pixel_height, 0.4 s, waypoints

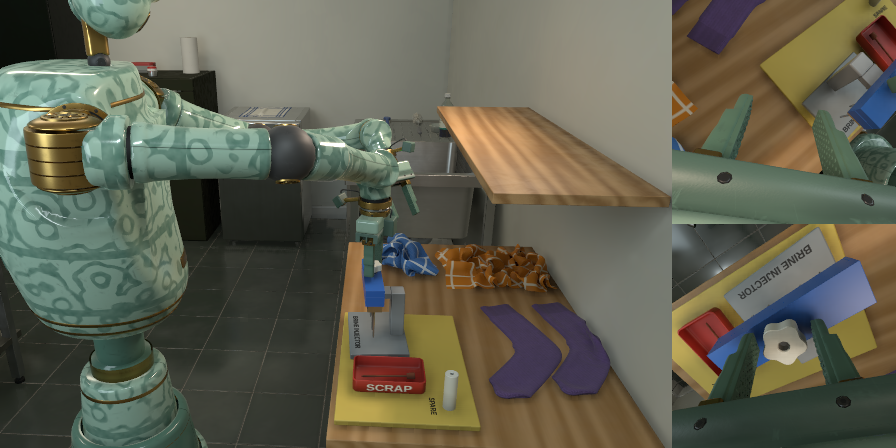R 79 509 1099, 0 100 0, 34 0 94, 48. L 164 451 1279, 35 79 -50, -82 0 -57, 56. Base. Camera 696, 0 35 94, 100 0 0

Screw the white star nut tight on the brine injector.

R372265188500430500460 L403211245 B500500500
